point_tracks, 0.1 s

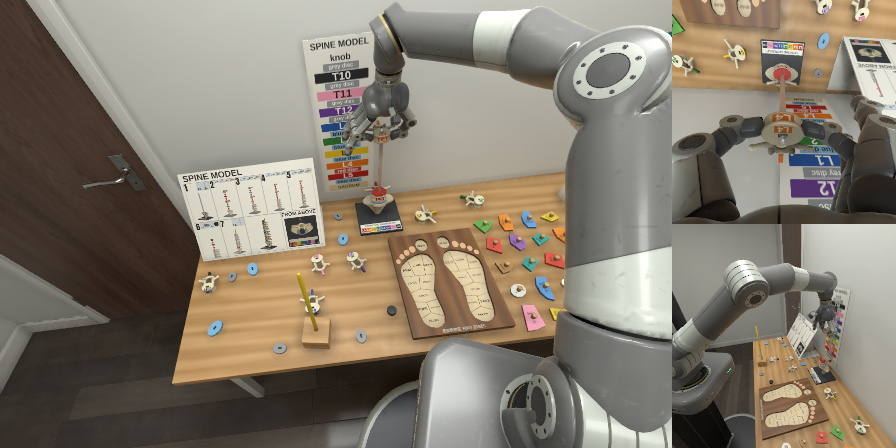R 124 -237 848, 4 51 86, -99 11 -2, 44, tips 0 -36 158, 30 95 176, 0 31 159, -30 95 176. Base. Camera 858, -8 -63 -77
0: (384.2, 100.3, 0.746)
1: (391.2, 136.2, 0.849)
2: (368.5, 138.6, 0.848)
3: (0.000, -0.036, 0.158)
4: (0.030, 0.095, 0.176)
5: (0.000, 0.031, 0.159)
6: (-0.030, 0.095, 0.176)
base: (0.000, 0.000, 0.000)

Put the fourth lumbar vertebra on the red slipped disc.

0: (385.6, 115.2, 0.753)
1: (388.1, 142.8, 0.867)
2: (370.9, 144.5, 0.865)
3: (0.000, -0.031, 0.157)
5: (0.000, 0.020, 0.155)
